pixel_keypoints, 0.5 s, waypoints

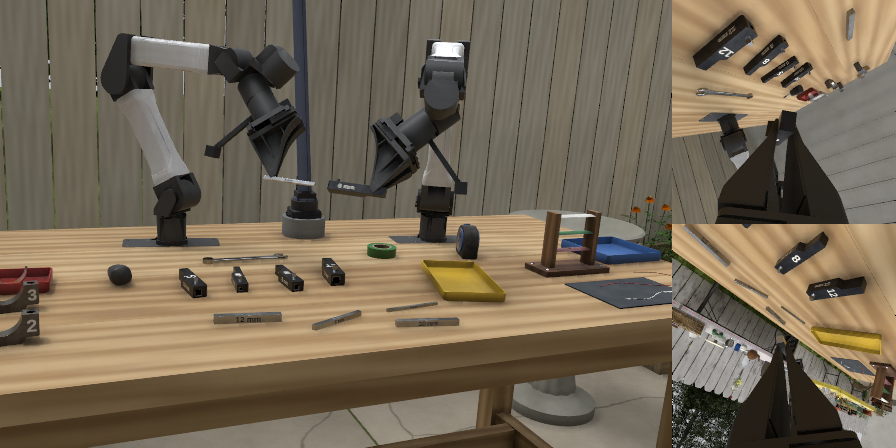R -118 -95 1210, 44 81 -39, 23 32 92, 5. L 72 -62 1148, -81 59 -2, -24 -35 -91, 12. Camera 360, 5 -98 -21

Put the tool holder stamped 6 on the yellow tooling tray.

R421355502444424503447431499 L595385500538442504541449496
